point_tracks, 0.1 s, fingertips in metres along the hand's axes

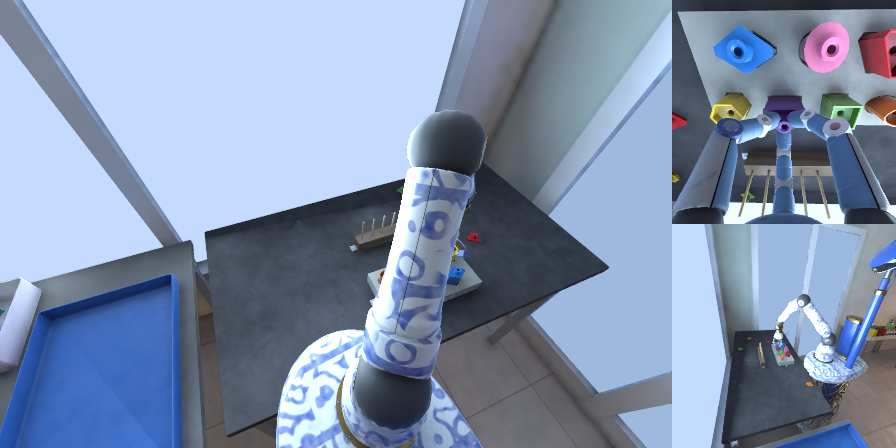R 291 89 852, 2 66 75, -99 -11 12, 11, tips 0 -13 146, 12 6 145, -12 6 145. Base. Camera 802, 0 -66 -75
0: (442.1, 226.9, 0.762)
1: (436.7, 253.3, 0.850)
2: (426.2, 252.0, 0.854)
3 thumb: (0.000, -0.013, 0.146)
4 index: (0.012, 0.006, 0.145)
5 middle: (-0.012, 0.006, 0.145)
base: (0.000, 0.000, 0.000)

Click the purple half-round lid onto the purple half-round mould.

0: (440.2, 229.9, 0.772)
1: (433.3, 255.6, 0.861)
2: (426.5, 254.8, 0.863)
3 thumb: (0.000, -0.003, 0.140)
4 index: (-0.001, -0.001, 0.137)
5 middle: (0.001, -0.001, 0.138)
